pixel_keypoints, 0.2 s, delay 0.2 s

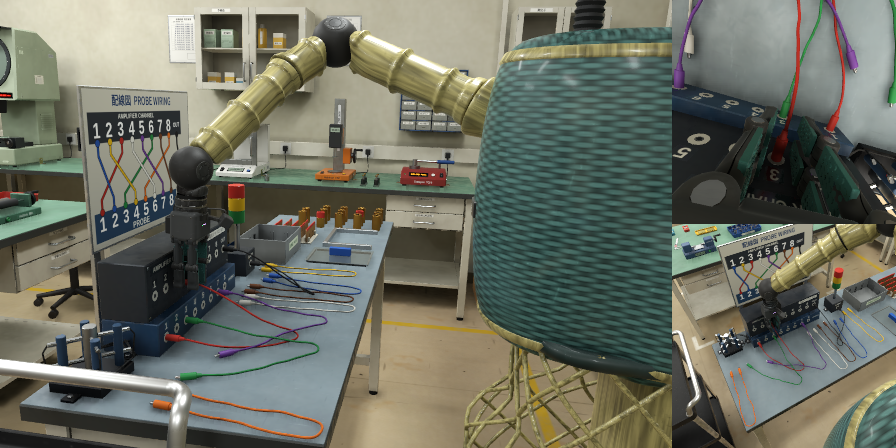R -306 112 1104, -7 97 23, -17 22 -96, 27. Base. Camera 492, 3 -97 -22

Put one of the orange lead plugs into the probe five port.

R358482478362562479353572478 B500500500
